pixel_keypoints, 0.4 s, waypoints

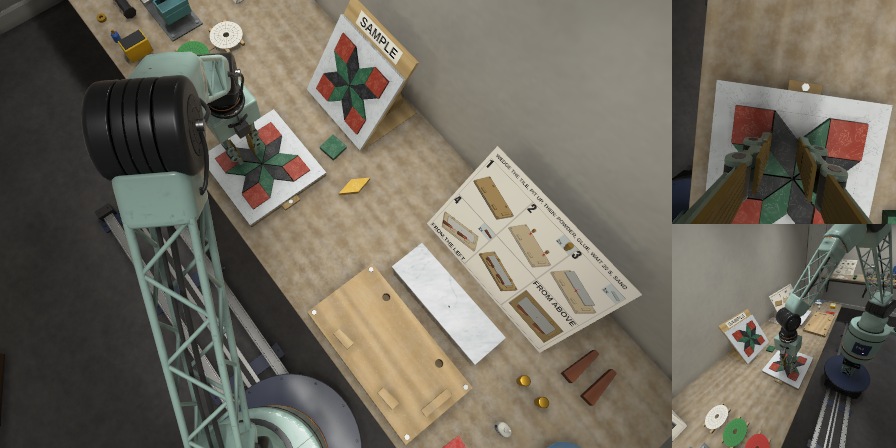R -246 -197 1361, 1 33 94, 79 -58 19, 37. Base. Camera 1272, -1 -33 -94

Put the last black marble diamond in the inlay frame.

R400356499398400499419381500 B501500500
